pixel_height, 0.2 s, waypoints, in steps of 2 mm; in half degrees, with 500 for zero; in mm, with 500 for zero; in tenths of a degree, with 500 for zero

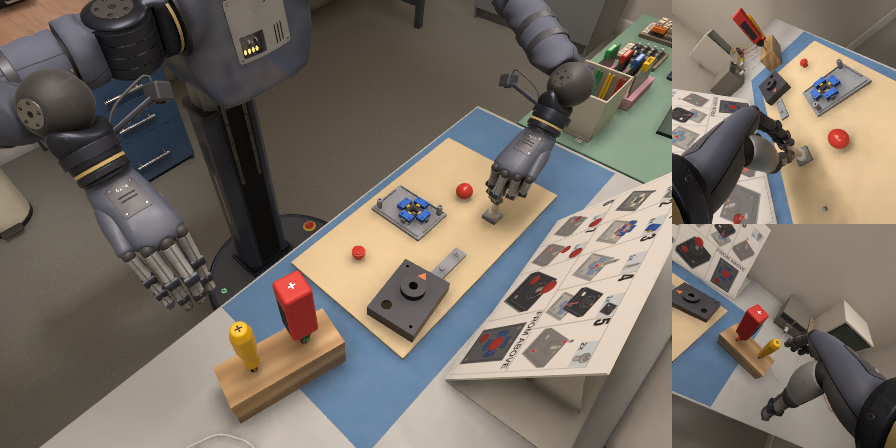R -221 473 342, 0 100 0, 70 0 -71, 96, tips 15 -12 123, 21 106 124, 4 106 125, -13 107 122, -28 104 102. L 282 657 615, -5 100 -4, 71 6 70, 4, tips 15 -36 125, 24 -54 126, 7 -56 125, -10 -40 66, -21 -39 59. Base. Camera 1585, -4 77 64, 100 5 0

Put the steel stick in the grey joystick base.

R179260556 L499192465500500500496t502487496i499503498m499506498r500500497l501500497 B500500500
